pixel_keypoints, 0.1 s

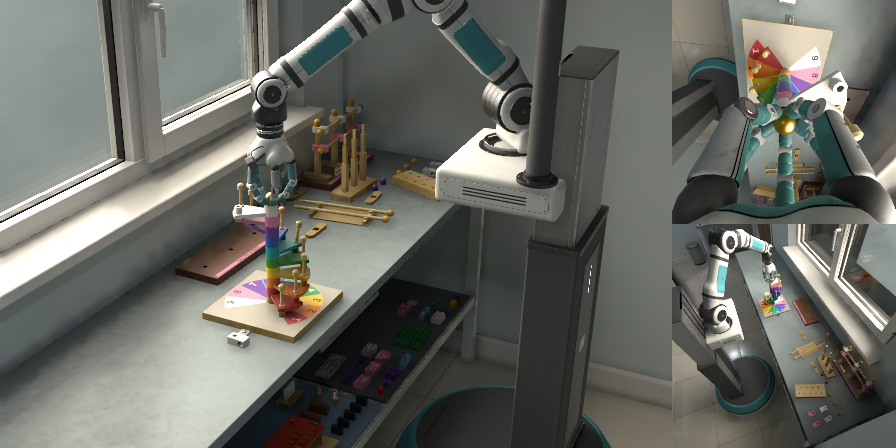R -145 -60 2196, 0 91 41, -26 -40 88, 19, tips 0 -18 146, 17 -7 146, 12 14 146, -8 15 146, -16 -5 145. Base. Camera 1865, 0 -91 -41

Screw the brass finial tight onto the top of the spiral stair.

R434383500436461503434455497t501523485i472517477m482475479r509469478l524510483 B500500500
